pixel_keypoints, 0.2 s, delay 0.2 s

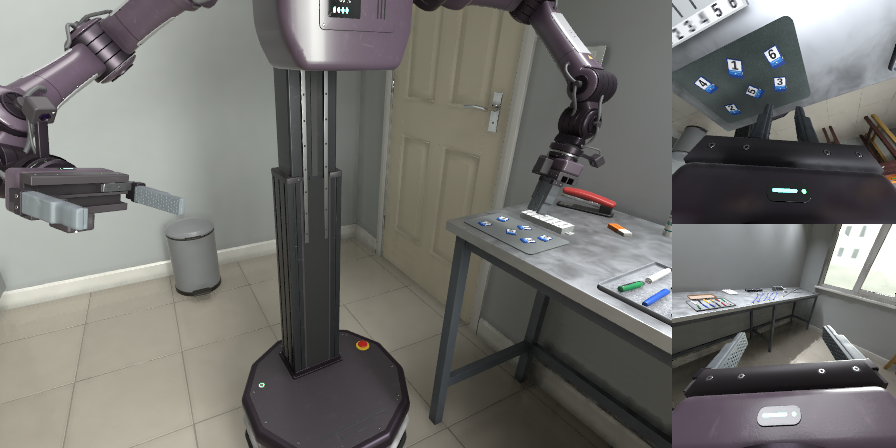R -221 -15 407, 91 24 -35, -39 14 -91, 110. L 485 -39 906, -30 91 27, 1 29 -96, 31. Base. Camera 417, 1 -92 -40

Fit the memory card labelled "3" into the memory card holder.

R224444500342470500234488500 L725412503705486514693474511 B500500500
